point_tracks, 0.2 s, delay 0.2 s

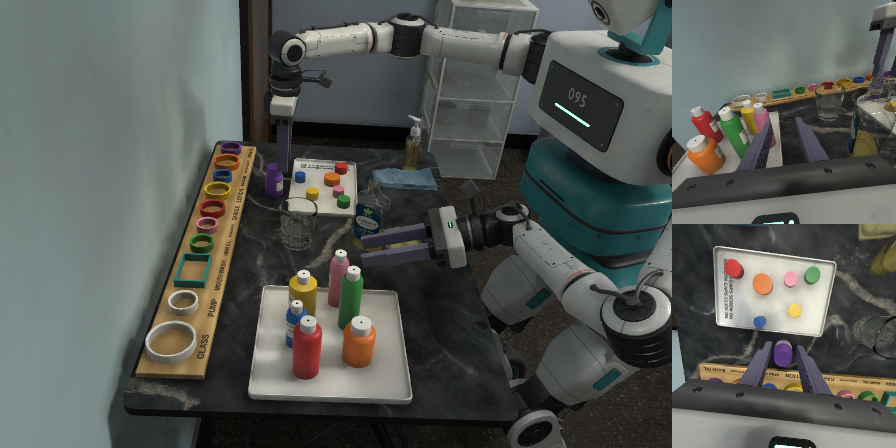R -119 -144 1297, -7 82 56, -4 56 -83, 45. L 59 48 1031, -97 18 16, 3 -56 83, 43. Base. Camera 710, 7 -82 -56
0: (284.0, 111.0, 1.229)
1: (284.4, 153.4, 1.324)
2: (281.1, 166.8, 1.270)
10: (433.4, 238.0, 1.012)
11: (367.2, 239.5, 1.057)
12: (367.8, 260.3, 1.004)
base: (0.000, 0.000, 0.000)

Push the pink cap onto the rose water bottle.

0: (325.5, 118.4, 1.239)
1: (327.9, 161.4, 1.329)
2: (316.7, 172.2, 1.283)
10: (430.0, 249.7, 0.998)
11: (360.6, 252.6, 1.025)
12: (366.0, 275.3, 0.973)
